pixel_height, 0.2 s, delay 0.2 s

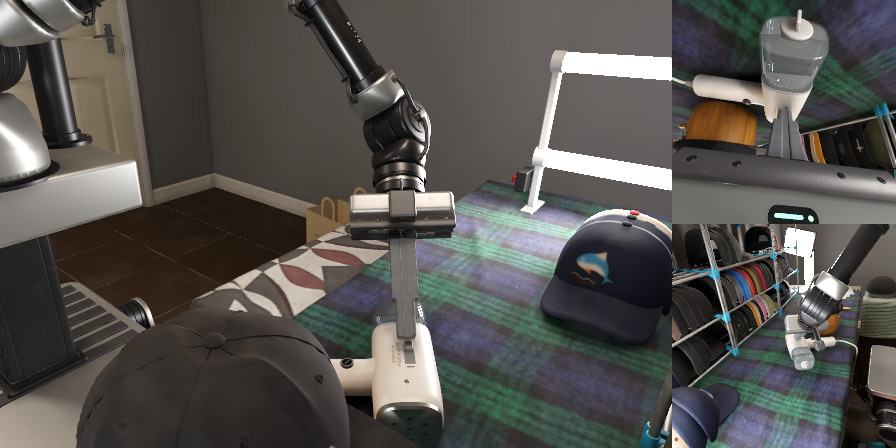R 89 331 467, 1 70 -71, 100 -8 -6, 0. Camera 417, 1 40 92, 100 -2 0

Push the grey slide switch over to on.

R407336086500500500500
